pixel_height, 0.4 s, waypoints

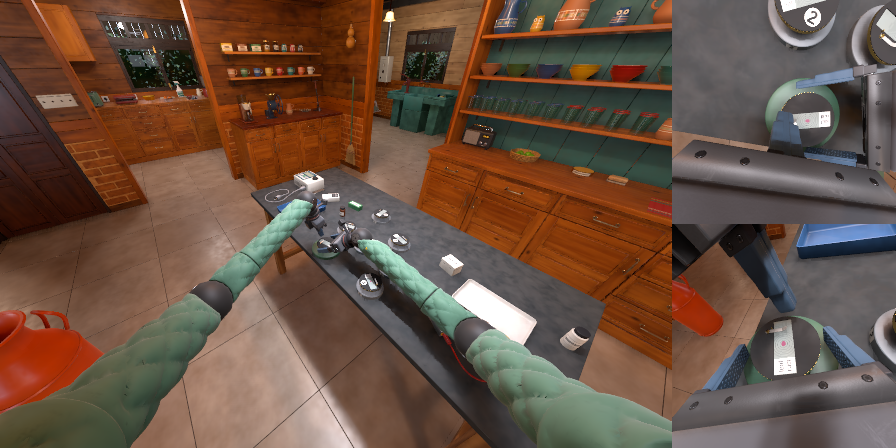R -44 712 805, -72 53 44, 52 0 85, 104. L -72 676 838, 23 96 17, 61 -1 -79, 0. Camera 756, 0 59 80, 100 0 0

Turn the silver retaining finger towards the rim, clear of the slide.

R326243043500500500480 L320234069501500500501
